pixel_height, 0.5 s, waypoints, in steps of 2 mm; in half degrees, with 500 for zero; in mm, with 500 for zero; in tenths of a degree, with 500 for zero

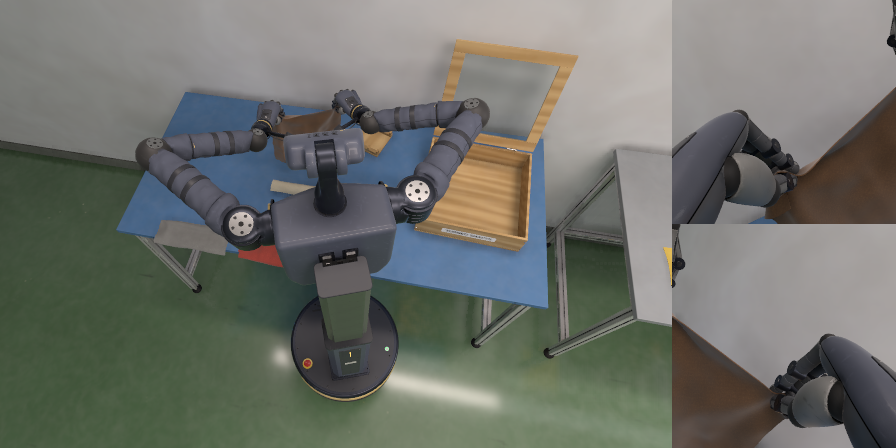R -39 1133 1073, -31 82 48, -38 -57 73, 0, tips 15 41 125, 22 51 126, 4 49 126, -13 47 122, -27 48 109. L -237 1132 1041, 14 82 56, -11 57 -81, 0, tips 14 -40 124, 22 -50 125, 4 -49 125, -12 -47 122, -28 -49 110. Base. Camera 2341, -3 88 47, 100 4 0

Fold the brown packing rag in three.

R337107606501500500500t502519493i499488495m500494497r500501500l500501500 L281115607501500501500t504482493i499511495m501505497 B374511400
